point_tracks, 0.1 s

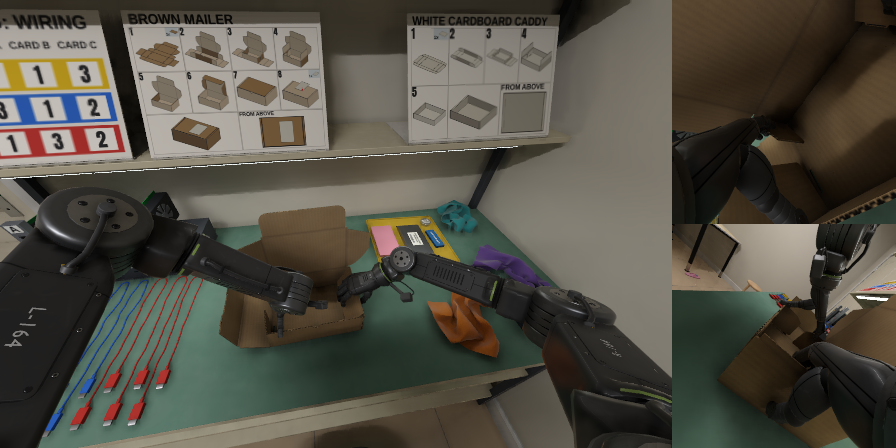R 47 228 649, -23 76 61, -97 -9 -25, 35, tips 13 19 104, 18 66 105, 4 67 105, -10 67 102, -23 66 92. L -158 239 595, -30 86 42, 33 51 -79, 81, tips 12 30 90, 19 -109 91, 3 -109 92, -11 -110 89, -25 -104 72. Base. Head -8 40. Camera 629, 0 -76 -65
0: (364.1, 276.2, 0.575)
1: (360.3, 301.6, 0.655)
2: (342.3, 301.5, 0.642)
3: (0.013, 0.019, 0.104)
4: (0.018, 0.066, 0.105)
5: (0.004, 0.067, 0.105)
6: (-0.010, 0.067, 0.102)
7: (-0.023, 0.066, 0.092)
10: (284.8, 279.0, 0.544)
11: (277.8, 329.7, 0.555)
12: (273.2, 298.3, 0.635)
13: (0.012, 0.030, 0.090)
14: (0.019, -0.109, 0.091)
15: (0.003, -0.109, 0.092)
16: (-0.011, -0.110, 0.089)
17: (-0.025, -0.104, 0.072)
base: (0.000, 0.000, 0.000)
head: (-0.145, 0.703)

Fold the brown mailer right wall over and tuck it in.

0: (365.4, 276.4, 0.577)
1: (359.4, 301.9, 0.655)
2: (346.4, 302.0, 0.645)
3: (0.014, 0.028, 0.102)
4: (0.017, 0.056, 0.104)
5: (0.004, 0.062, 0.105)
6: (-0.010, 0.065, 0.102)
7: (-0.023, 0.062, 0.092)
10: (285.5, 280.1, 0.546)
11: (277.7, 330.7, 0.556)
12: (273.3, 299.0, 0.636)
13: (0.013, 0.026, 0.094)
14: (-0.001, -0.091, 0.096)
15: (0.024, -0.111, 0.087)
17: (-0.025, -0.104, 0.071)
